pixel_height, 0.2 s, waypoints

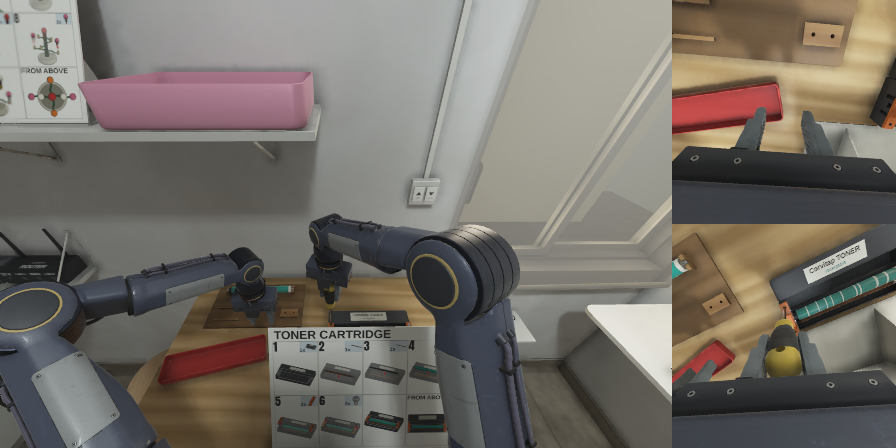R -17 557 431, 0 100 1, 95 0 -32, 32. L -214 637 402, 0 100 0, 100 0 1, 42. Base. Camera 765, 0 59 81, 100 0 0

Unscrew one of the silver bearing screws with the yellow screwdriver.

R329293206500442500468 L261319128 B500500500
